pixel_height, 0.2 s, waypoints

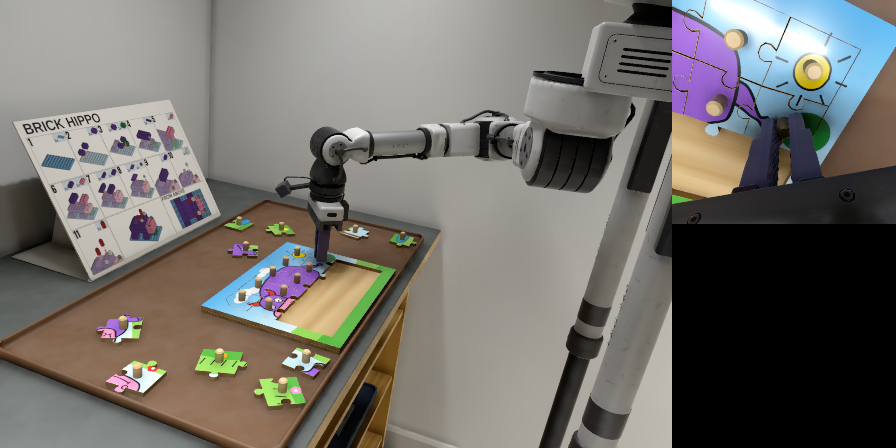R 14 447 1010, 1 100 1, -24 -1 97, 11. Base. Camera 482, 4 35 94, 99 -10 0

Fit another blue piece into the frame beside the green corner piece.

R320253035500500500517 B499500500
